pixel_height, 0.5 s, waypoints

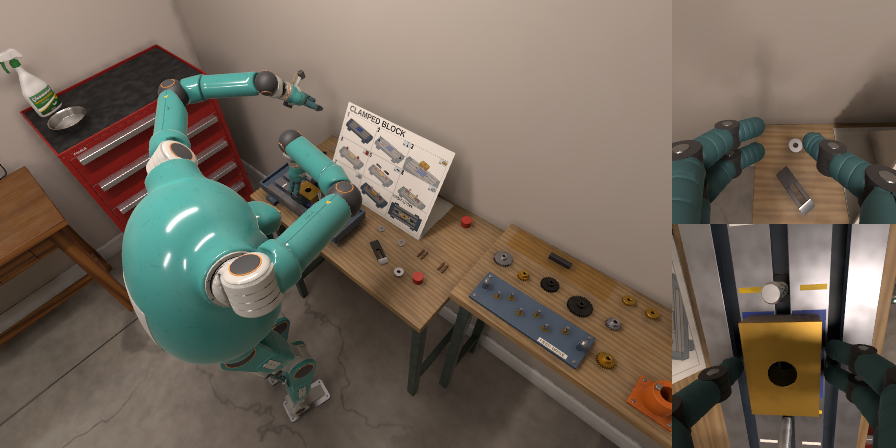R -205 986 945, 5 100 8, -70 9 -71, 66, tips 0 -42 145, 12 41 147, -12 41 147. L -170 841 1224, 52 72 46, 66 0 -75, 30, tips 0 24 145, 12 -23 146, -12 -23 146. Base. Camera 1066, -9 78 62, 99 11 0

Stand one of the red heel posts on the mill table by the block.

R307186099500501500497t500503501i500497500m500497500 L314104227500500500501t500500500i500500500m500500500 B500500500
